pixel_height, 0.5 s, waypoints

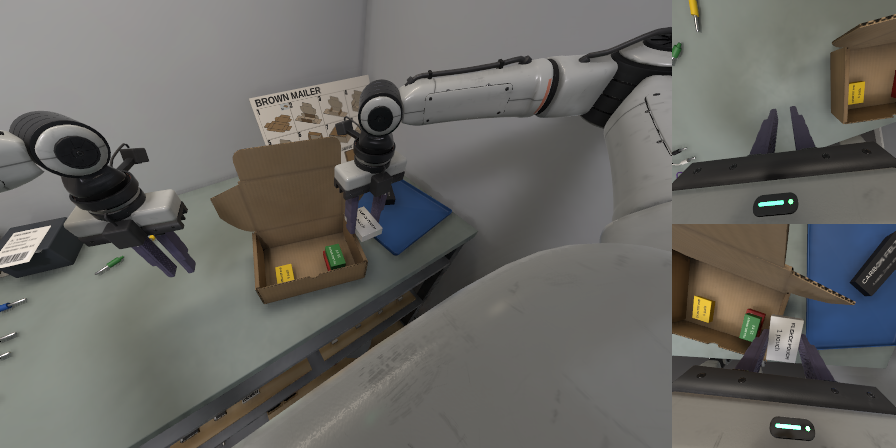R 63 398 362, -1 100 3, 89 -1 46, 53. L -305 392 239, 0 100 0, 96 0 26, 24. Base. Head -31 48. Camera 515, 0 74 67, 100 0 0

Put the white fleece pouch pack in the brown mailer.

R309229114500516501498 L179266123 B500500500
